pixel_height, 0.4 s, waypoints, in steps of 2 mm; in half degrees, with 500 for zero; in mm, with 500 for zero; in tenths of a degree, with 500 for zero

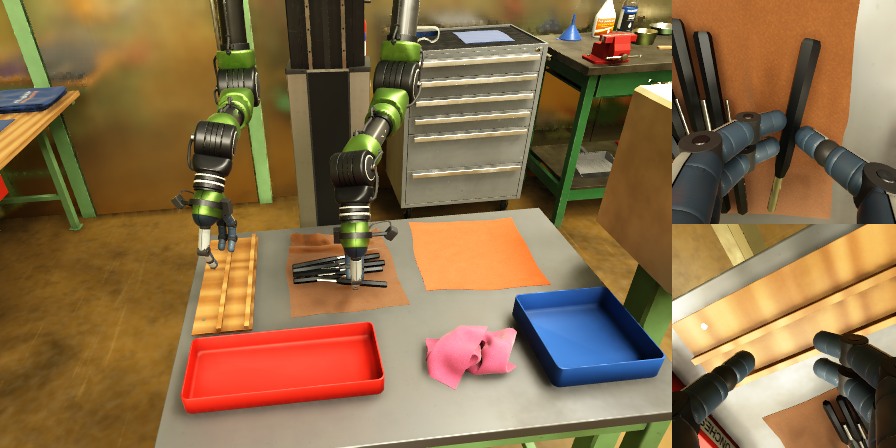R -268 607 845, 1 100 0, 25 0 97, 44, tips 0 -31 146, 12 30 147, -12 30 147. L 15 665 821, -1 100 9, 2 9 -100, 8, tips 0 17 144, 12 -7 146, -12 -10 146. Base. Camera 1560, -2 54 84, 100 4 0

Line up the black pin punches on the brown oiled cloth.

R218252476500500500501t500500500i500500500m500500500 L357266447506487500492t500491497i500506497m500508497 B500500500
